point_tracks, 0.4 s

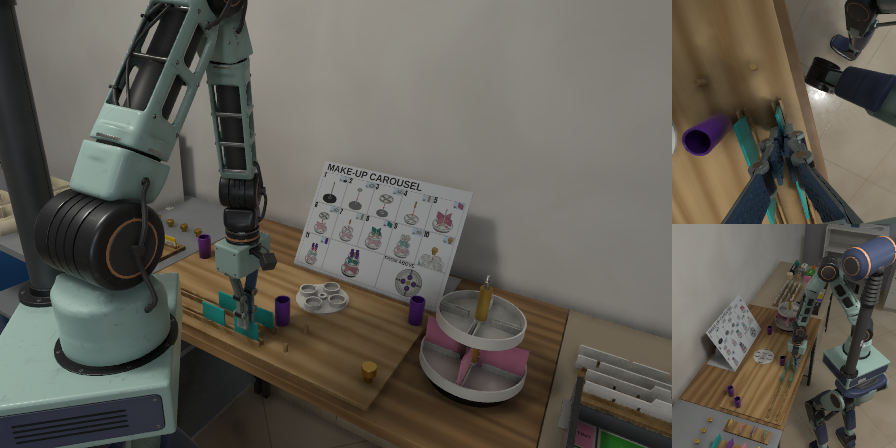R -185 194 966, -5 91 40, -51 32 -79, 3. Base. Camera 639, 5 -91 -40
0: (243.0, 266.0, 0.918)
1: (248.6, 314.7, 0.975)
2: (241.2, 320.0, 0.957)
base: (0.000, 0.000, 0.000)

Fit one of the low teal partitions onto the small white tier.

0: (243.4, 253.9, 0.906)
1: (248.7, 304.1, 0.962)
2: (242.1, 308.7, 0.946)
